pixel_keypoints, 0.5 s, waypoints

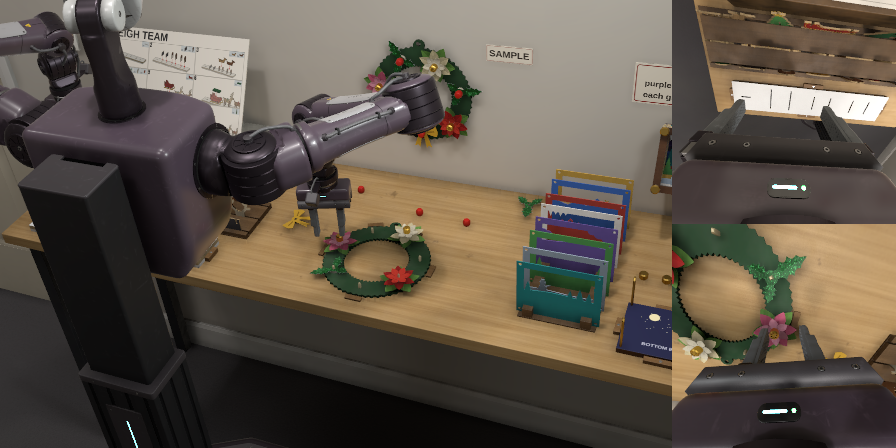R -14 12 1944, 11 79 60, -99 2 16, 44. L -581 -189 2068, 11 79 60, 91 16 -38, 110. Base. Camera 1242, -11 -79 -60

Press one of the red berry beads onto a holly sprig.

R496392550510463544493452552 L234309500272382500227372500 B500500500
